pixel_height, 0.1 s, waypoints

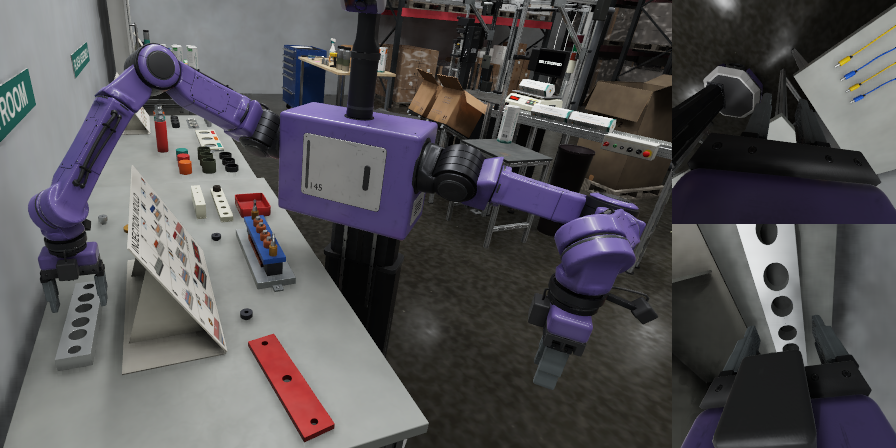R -482 571 729, 0 100 0, -94 0 -35, 76. L 352 456 491, 0 100 0, -41 0 -91, 35. Base. Camera 635, 3 44 90, 100 -8 0

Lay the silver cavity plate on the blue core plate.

R079301060500501500500 L545367180499500500500 B501500500
